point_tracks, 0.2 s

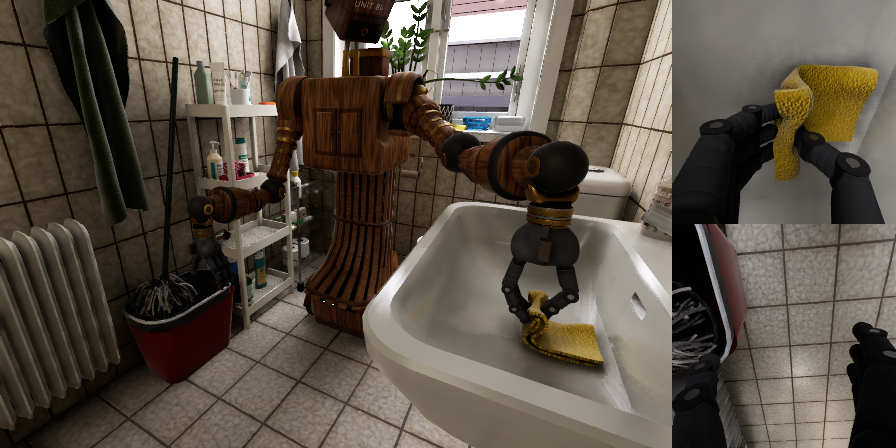R -412 170 1074, -1 94 34, 88 17 -45, 126, tips 0 -75 145, 23 74 147, 0 74 147, -23 74 147. L 328 142 547, 0 97 24, 85 13 -51, 10, tips 0 14 145, 23 -11 146, 0 -14 147, -23 -11 147. Camera 1011, 1 -94 -34
0: (204.0, 241.2, 1.033)
1: (193.4, 269.8, 1.107)
2: (224.9, 280.7, 1.041)
3: (0.000, -0.075, 0.145)
4: (0.023, 0.074, 0.147)
5: (0.000, 0.074, 0.147)
6: (-0.023, 0.074, 0.147)
10: (543.9, 238.9, 0.518)
11: (543.4, 310.6, 0.539)
12: (522.3, 305.9, 0.554)
13: (0.000, 0.014, 0.145)
14: (0.023, -0.011, 0.146)
15: (0.000, -0.014, 0.147)
16: (-0.023, -0.011, 0.147)

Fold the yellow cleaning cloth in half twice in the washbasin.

0: (203.9, 241.2, 1.033)
1: (193.4, 269.8, 1.107)
2: (224.9, 280.7, 1.041)
10: (554.9, 240.4, 0.515)
11: (551.4, 312.7, 0.535)
12: (537.0, 309.7, 0.545)
13: (0.000, 0.012, 0.144)
15: (0.000, -0.011, 0.146)
